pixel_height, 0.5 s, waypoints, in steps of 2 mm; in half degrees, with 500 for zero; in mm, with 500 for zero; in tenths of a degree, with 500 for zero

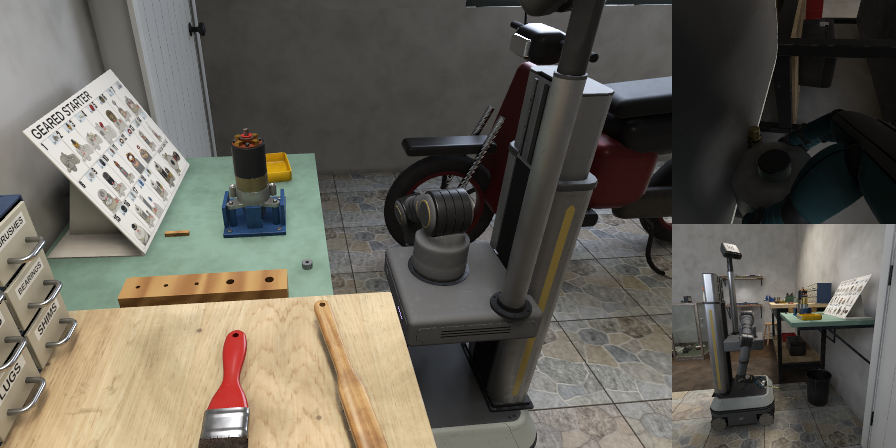R 145 1098 1008, -72 69 2, -23 -21 -95, 63, tips 13 4 105, 20 81 107, 5 78 105. Base. Camera 1379, 0 53 85, 100 0 0

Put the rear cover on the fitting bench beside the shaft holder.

R383352144500500500485t501524498i499493502m500485498 B500500500
